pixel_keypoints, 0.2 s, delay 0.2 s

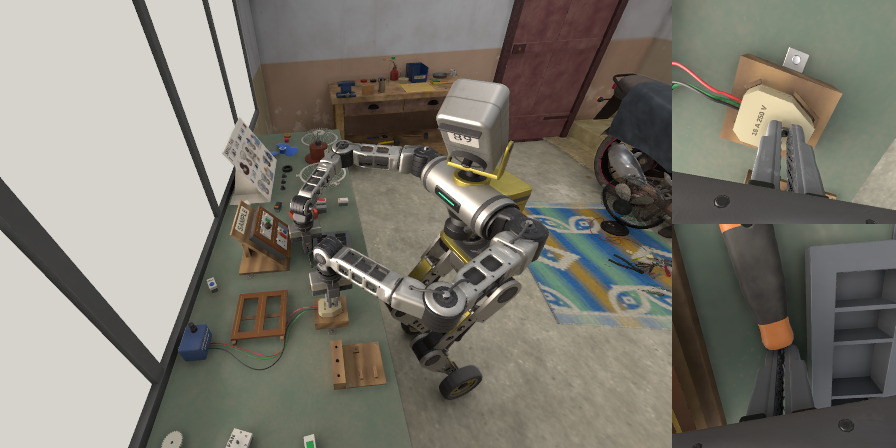R -106 100 1138, 5 77 63, 97 -18 16, 4. L -10 230 889, 4 78 63, 98 -16 13, 7. Base. Camera 808, -5 -77 -63

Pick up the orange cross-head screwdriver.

R468501500469539501472537499 L493574501498617494493612508 B500500500
